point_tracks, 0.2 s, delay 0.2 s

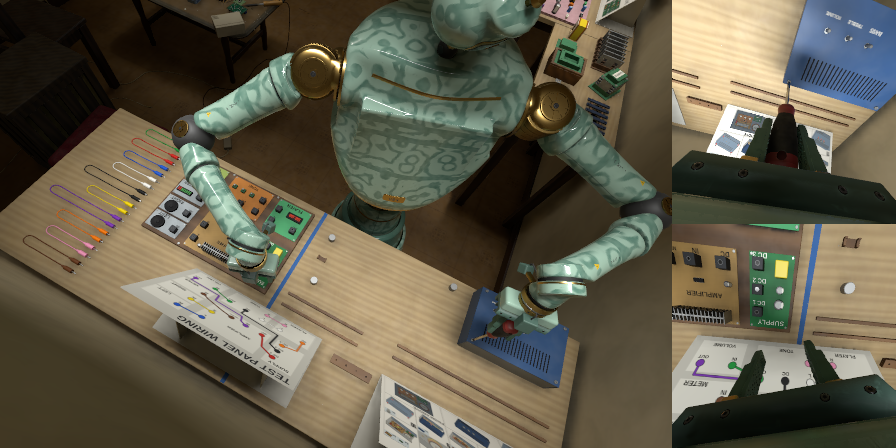R -202 134 924, -9 44 89, 98 18 2, 54. L 381 247 822, -21 67 71, 92 39 -9, 33. Base. Camera 1034, 10 -44 -89
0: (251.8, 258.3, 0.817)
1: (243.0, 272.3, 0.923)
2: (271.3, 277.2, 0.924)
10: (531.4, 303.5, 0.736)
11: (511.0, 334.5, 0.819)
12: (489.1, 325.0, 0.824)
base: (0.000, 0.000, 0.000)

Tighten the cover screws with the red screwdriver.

0: (251.9, 258.6, 0.816)
1: (243.0, 272.5, 0.923)
2: (271.3, 277.5, 0.924)
10: (534.5, 306.5, 0.737)
11: (507.3, 335.8, 0.821)
12: (490.9, 324.2, 0.829)
